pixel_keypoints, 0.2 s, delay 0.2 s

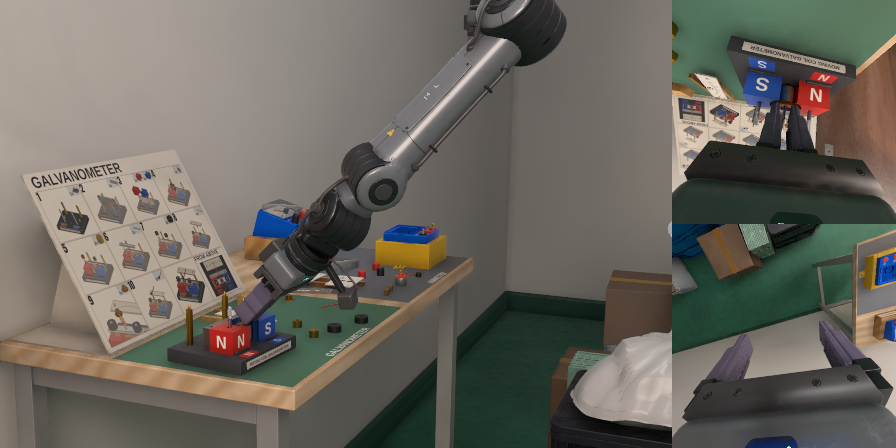R 362 -402 2348, -1 98 18, -50 15 -85, 94. L -127 128 1398, -63 64 44, -45 16 -88, 13. Base. Camera 452, 1 -98 -18

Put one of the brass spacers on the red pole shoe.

R645184500 L463526497407606497419599497 B500500500
